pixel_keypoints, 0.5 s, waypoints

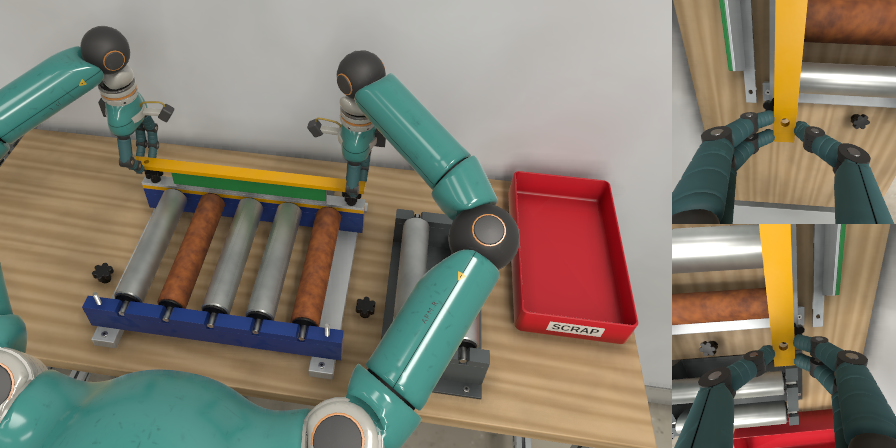R 34 -72 1094, -1 63 78, 16 -77 62, 18, tips 0 -18 145, 12 17 146, -12 17 146. L -356 -119 1133, 0 64 77, -16 76 -63, 18, tips 0 19 145, 12 -17 146, -12 -17 146. Base. Camera 920, 1 -67 -74

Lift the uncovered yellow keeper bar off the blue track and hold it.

R522364499518452499521424501t500497500i500502500m500502500 L290326499304409503308396495t500480491i500516494m500514495 B500500500
